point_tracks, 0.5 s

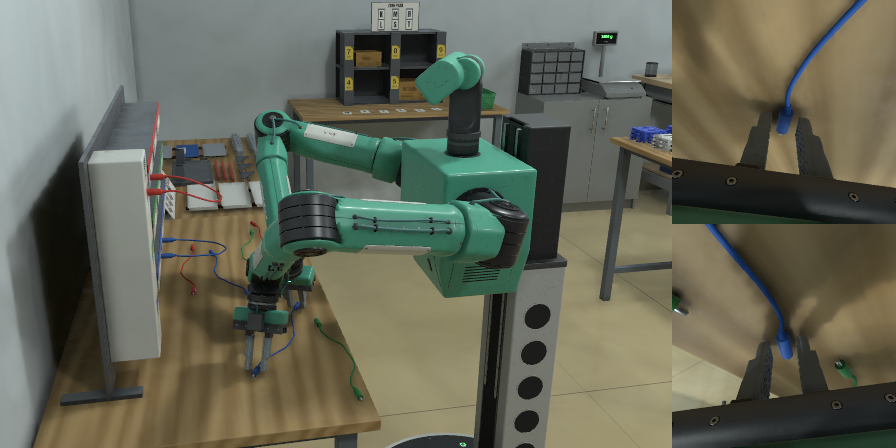R -102 202 1831, 9 73 68, -97 -8 22, 24. L -173 305 1538, -10 99 -5, 98 8 -20, 24. Base. Camera 822, 0 -94 -33
0: (289.2, 269.3, 1.750)
1: (303.7, 302.2, 1.826)
2: (287.4, 300.5, 1.836)
10: (260.9, 308.3, 1.544)
11: (265.1, 364.9, 1.534)
12: (245.6, 362.4, 1.543)
base: (0.000, 0.000, 0.000)

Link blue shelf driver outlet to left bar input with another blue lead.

0: (289.3, 272.2, 1.752)
1: (303.6, 304.9, 1.829)
2: (287.4, 303.2, 1.838)
10: (261.3, 311.2, 1.547)
11: (265.4, 367.8, 1.537)
12: (246.0, 365.2, 1.545)
